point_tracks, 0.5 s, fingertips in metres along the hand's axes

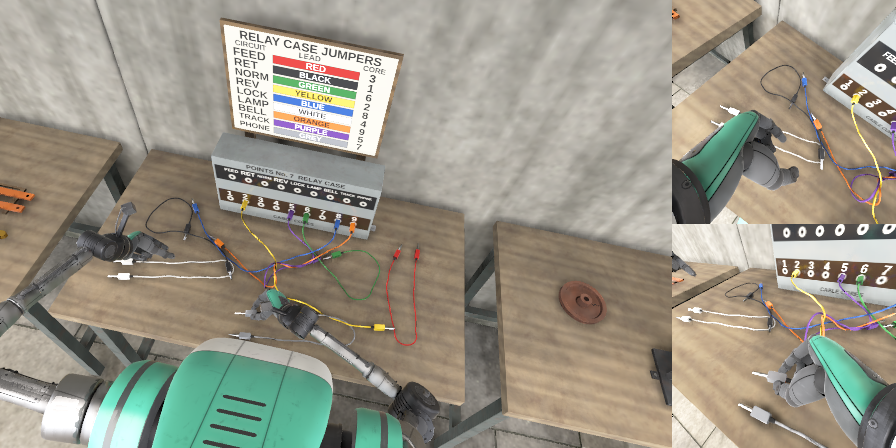R -233 250 1223, -71 47 52, -3 -76 65, 2, tips 15 33 124, 16 58 125, 7 44 65, -10 40 58, -21 40 53. L -462 74 1170, 65 37 66, 58 32 -75, 27, tips 15 -17 125, 15 -76 125, 7 -43 74, -10 -40 66, -21 -39 59. Base. Camera 2055, 11 -59 -80
0: (280.7, 294.5, 1.161)
1: (253.1, 314.2, 1.216)
2: (253.8, 307.2, 1.230)
3 thumb: (0.015, 0.033, 0.124)
4 index: (0.016, 0.058, 0.125)
5 middle: (0.007, 0.044, 0.065)
6 ring: (-0.010, 0.040, 0.058)
7 little: (-0.021, 0.040, 0.053)
10: (122.6, 234.5, 1.090)
11: (168.2, 253.2, 1.152)
12: (163.2, 246.9, 1.187)
13 thumb: (0.015, -0.017, 0.125)
14 index: (0.015, -0.076, 0.125)
15 middle: (0.007, -0.043, 0.074)
16 ring: (-0.010, -0.040, 0.066)
17 little: (-0.021, -0.039, 0.059)
base: (0.000, 0.000, 0.000)

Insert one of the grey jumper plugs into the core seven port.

0: (293.9, 287.5, 1.173)
1: (263.2, 304.8, 1.225)
2: (265.8, 300.0, 1.241)
3 thumb: (0.017, 0.051, 0.118)
4 index: (0.019, 0.040, 0.118)
5 middle: (0.007, 0.045, 0.063)
6 ring: (-0.011, 0.041, 0.057)
7 little: (-0.021, 0.041, 0.051)
10: (122.6, 234.6, 1.090)
11: (168.2, 253.3, 1.152)
12: (163.2, 246.9, 1.188)
13 thumb: (0.015, -0.018, 0.125)
14 index: (0.015, -0.076, 0.126)
15 middle: (0.007, -0.043, 0.073)
